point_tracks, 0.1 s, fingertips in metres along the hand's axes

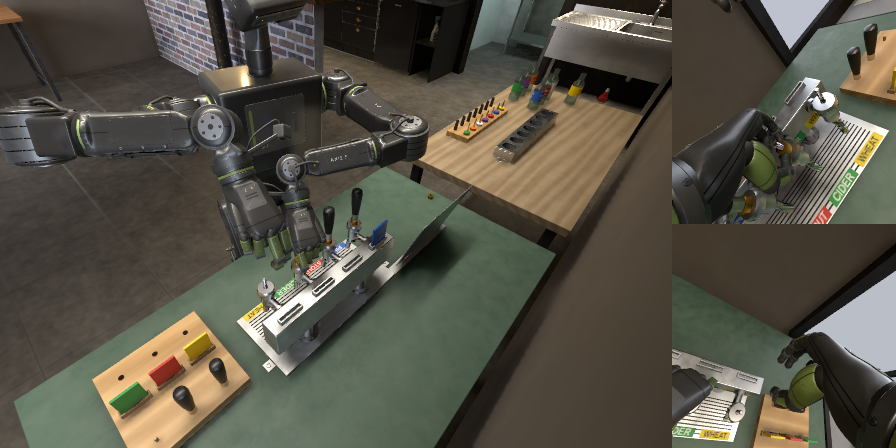R -115 47 601, -3 73 69, 58 57 -58, 38, tips 14 21 124, 24 73 125, 6 73 125, -10 40 66, -21 39 59. L -84 94 804, -4 76 65, -37 -61 70, 7, tips 18 -31 107, 19 -62 108, 6 -45 63, -10 -43 56, -22 -41 51. Base. Camera 1590, 3 -73 -69
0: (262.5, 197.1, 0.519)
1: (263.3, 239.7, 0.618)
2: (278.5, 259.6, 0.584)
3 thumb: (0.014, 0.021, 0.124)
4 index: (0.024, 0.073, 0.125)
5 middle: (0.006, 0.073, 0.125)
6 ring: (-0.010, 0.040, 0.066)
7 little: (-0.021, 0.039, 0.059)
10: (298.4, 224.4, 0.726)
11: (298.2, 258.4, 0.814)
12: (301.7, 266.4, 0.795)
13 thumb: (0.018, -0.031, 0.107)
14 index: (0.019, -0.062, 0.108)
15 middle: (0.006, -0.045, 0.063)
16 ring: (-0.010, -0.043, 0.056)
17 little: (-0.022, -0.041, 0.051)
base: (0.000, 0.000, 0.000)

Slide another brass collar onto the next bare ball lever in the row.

0: (262.6, 197.1, 0.519)
1: (263.3, 239.7, 0.618)
2: (278.4, 259.6, 0.584)
3 thumb: (0.014, 0.020, 0.124)
4 index: (0.023, 0.074, 0.125)
6 ring: (-0.010, 0.040, 0.065)
10: (298.4, 224.4, 0.726)
11: (298.1, 258.1, 0.814)
12: (301.8, 266.7, 0.794)
13 thumb: (0.018, -0.029, 0.107)
14 index: (0.019, -0.064, 0.108)
15 middle: (0.006, -0.045, 0.062)
17 little: (-0.021, -0.041, 0.052)
